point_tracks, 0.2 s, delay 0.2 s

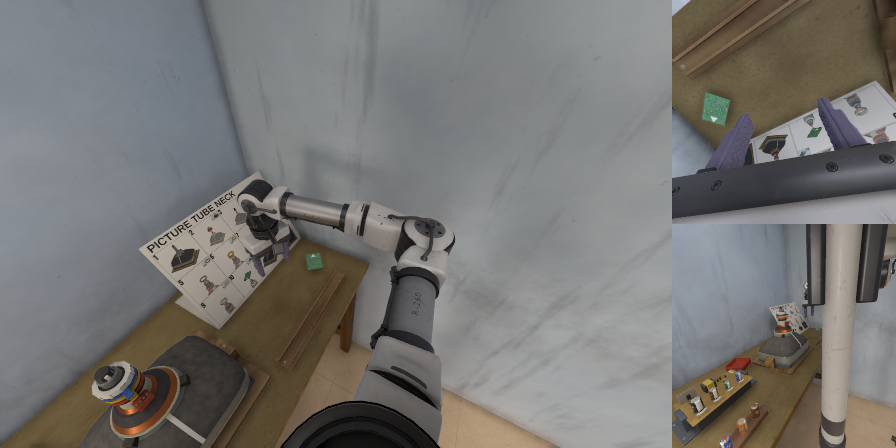R -175 111 692, 0 76 65, -69 47 -55, 73. Base. Head 13 41. Camera 727, 0 -75 -66
0: (264.9, 231.0, 0.613)
1: (286.0, 253.3, 0.717)
2: (258.8, 271.8, 0.666)
base: (0.000, 0.000, 0.000)
head: (0.227, 0.717)

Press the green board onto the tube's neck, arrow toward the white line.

0: (290.8, 227.2, 0.711)
1: (308.1, 249.0, 0.808)
2: (281.9, 260.6, 0.772)
head: (0.229, 0.717)
